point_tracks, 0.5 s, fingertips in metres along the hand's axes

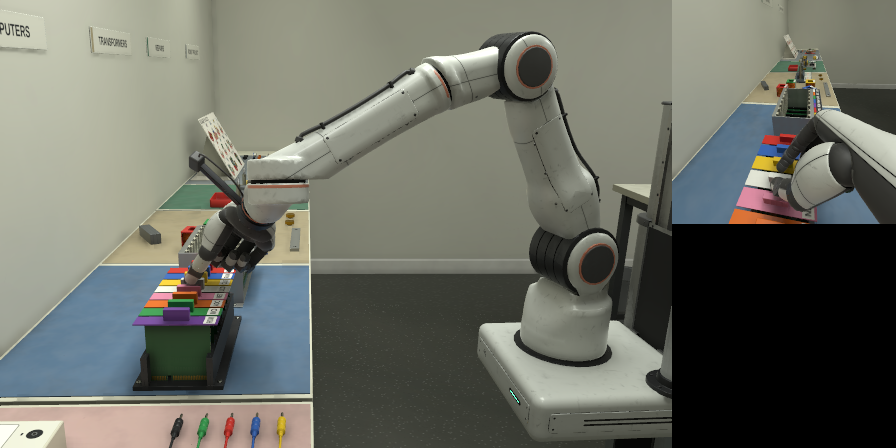R -246 86 1028, -61 76 24, 7 -25 96, 1, tips 21 50 176, 23 82 178, 9 62 105, -14 57 94, -31 56 85. Camera 492, 2 -97 -26
0: (233.3, 220.5, 0.999)
1: (192.7, 274.4, 1.018)
2: (196.3, 270.4, 1.038)
3 thumb: (0.021, 0.050, 0.176)
4 index: (0.023, 0.082, 0.178)
5 middle: (0.009, 0.062, 0.105)
6 ring: (-0.014, 0.057, 0.094)
7 little: (-0.031, 0.056, 0.085)

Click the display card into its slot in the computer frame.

0: (233.3, 222.9, 1.000)
1: (192.8, 276.8, 1.019)
2: (196.3, 272.9, 1.038)
3 thumb: (0.021, 0.051, 0.176)
4 index: (0.023, 0.081, 0.178)
7 little: (-0.030, 0.056, 0.085)
